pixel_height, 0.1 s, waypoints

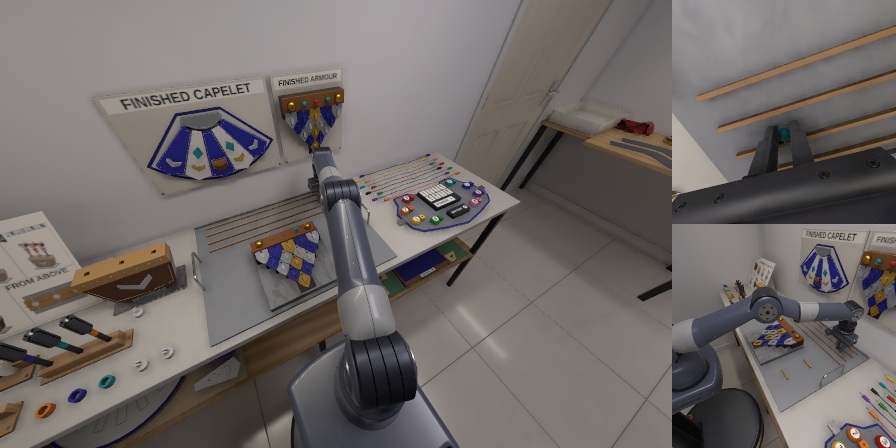R -63 652 786, -5 99 9, -89 -1 -45, 17. Base. Camera 675, 0 72 69, 100 0 0

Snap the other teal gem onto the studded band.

R315200049499501500492 B500500500
